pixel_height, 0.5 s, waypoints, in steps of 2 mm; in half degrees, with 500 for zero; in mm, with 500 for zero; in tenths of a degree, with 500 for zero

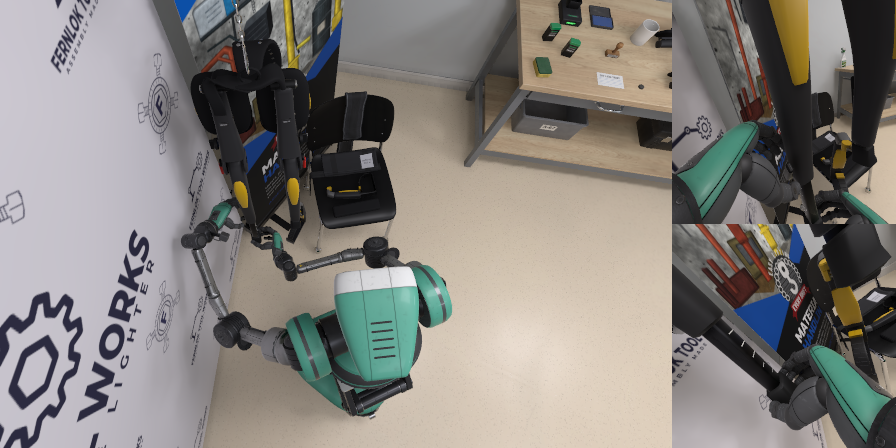R -205 1563 524, -89 36 29, 36 15 92, 37, tips 15 22 124, 21 72 125, 4 74 125, -12 74 121, -28 70 109. L -239 1385 541, 53 82 21, -5 27 -96, 50, tips 15 -15 125, 21 -80 125, 4 -79 125, -12 -79 122, -28 -81 110. Base. Camera 2409, 7 93 35, 100 -7 0

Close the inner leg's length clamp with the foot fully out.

R256236423500501500485t501529490i499484496m500489497r500496499l500500500 L240211524543503501499t500501499i500501500r500500500l500500500
